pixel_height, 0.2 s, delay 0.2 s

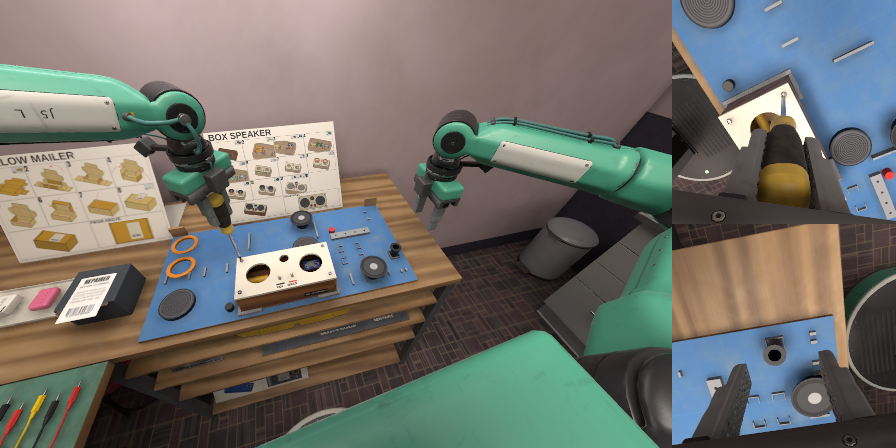R 223 396 435, -1 100 0, 24 0 -97, 55. L -246 333 371, 0 100 0, 39 0 92, 29. Base. Camera 575, 0 70 72, 100 0 0

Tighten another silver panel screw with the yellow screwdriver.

R424215180 L221218229500525499472 B500500500
